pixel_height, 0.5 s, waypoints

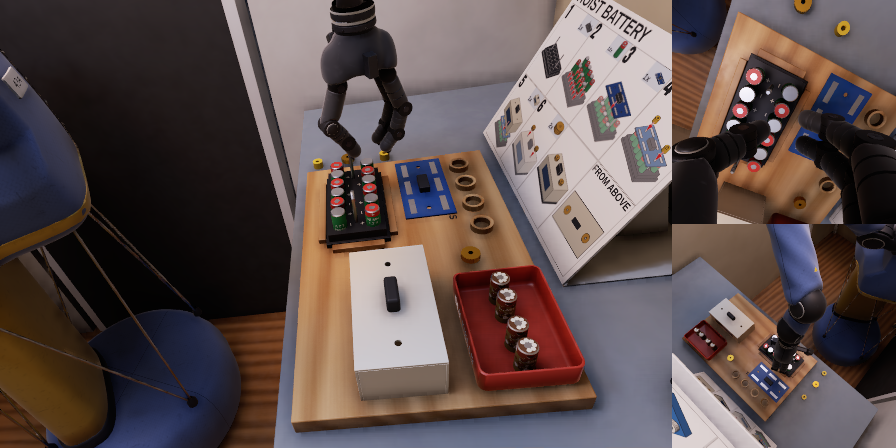R -4 379 649, 0 100 1, 92 0 39, 28, tips 0 -26 176, 15 24 178, -15 24 178. Base. Camera 515, -9 64 76, 99 15 0

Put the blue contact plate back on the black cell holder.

R385143125500396500501t500500500i500500500m500500500 B500500500
